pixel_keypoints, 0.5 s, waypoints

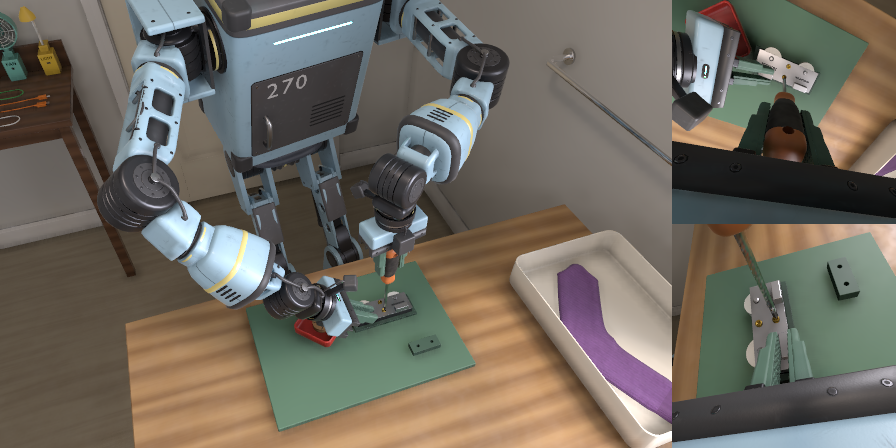R 67 184 1072, 73 26 64, 33 68 -66, 10. L 100 75 979, 1 69 73, 88 -35 32, 31. Base. Camera 942, -1 -70 -72

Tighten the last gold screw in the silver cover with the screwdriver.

R488618500530627497533638503 L557490502553551501553563503 B500500500
